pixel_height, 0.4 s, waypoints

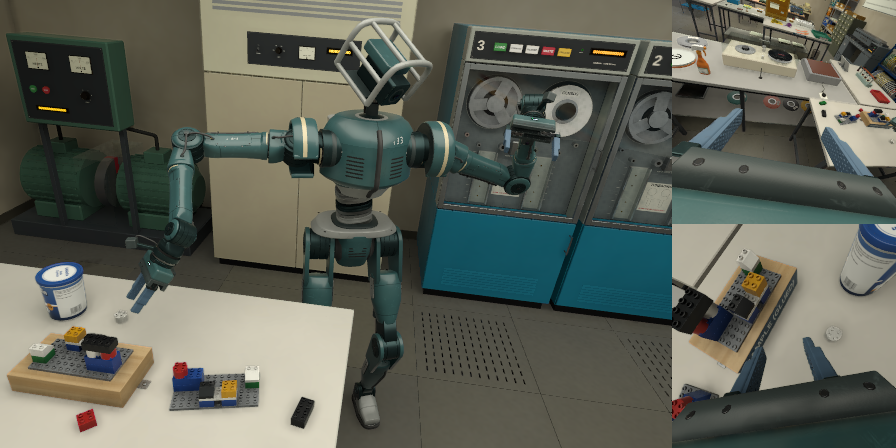R -455 697 904, -52 80 -31, -52 0 85, 52. L 537 305 1127, -26 43 -86, -96 -3 28, 110. Base. Camera 818, 3 44 90, 100 -7 0

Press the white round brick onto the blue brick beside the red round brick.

R127297096499552502500
